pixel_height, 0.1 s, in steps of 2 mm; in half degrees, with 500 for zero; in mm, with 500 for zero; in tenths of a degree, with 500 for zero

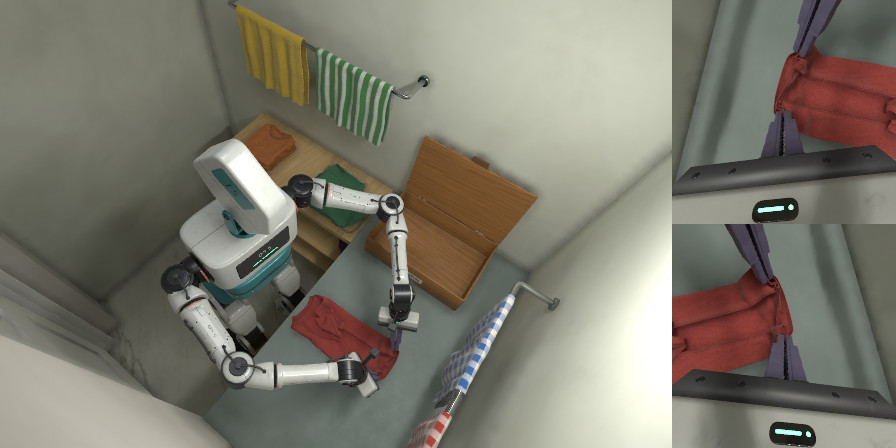R 196 1419 246, 43 90 9, 49 -14 -86, 3. L 274 1420 352, 5 92 -39, -96 15 22, 3. Base. Camera 2303, 4 86 51, 100 -5 0

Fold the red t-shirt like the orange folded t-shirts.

R370371453495490502497 L390340452500511497497 B500500500
